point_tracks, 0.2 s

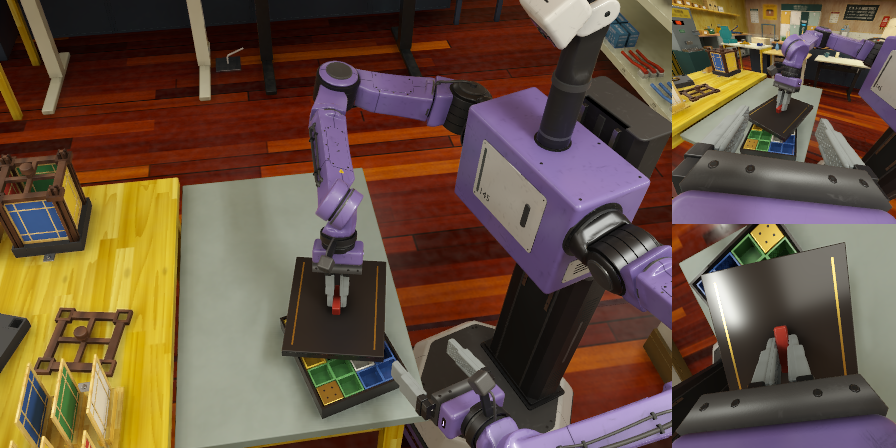R 2 148 1245, -2 88 47, -100 -5 6, 16. L 140 211 961, -48 -48 74, 88 -25 41, 94. Base. Camera 1090, 0 -70 -72
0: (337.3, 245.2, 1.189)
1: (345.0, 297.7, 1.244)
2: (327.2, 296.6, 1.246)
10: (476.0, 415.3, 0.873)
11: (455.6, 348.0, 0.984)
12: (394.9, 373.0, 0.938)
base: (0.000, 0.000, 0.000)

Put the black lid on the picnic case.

0: (334.9, 262.6, 1.158)
1: (344.3, 314.0, 1.216)
2: (334.3, 315.9, 1.213)
10: (476.4, 415.1, 0.873)
11: (456.0, 347.8, 0.984)
12: (395.2, 372.7, 0.938)
